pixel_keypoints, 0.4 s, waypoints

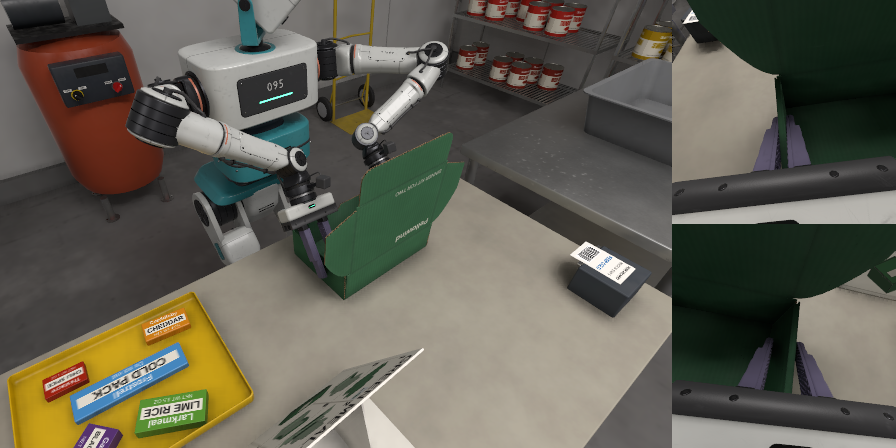R -16 104 932, 34 93 11, -76 34 -55, 36. L 198 -5 1068, 47 88 0, -77 41 -49, 9. Base. Camera 734, 1 -76 -65

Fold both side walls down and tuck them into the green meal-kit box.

R472502522494571494488575514 L552442507570503510576499506 B499500500
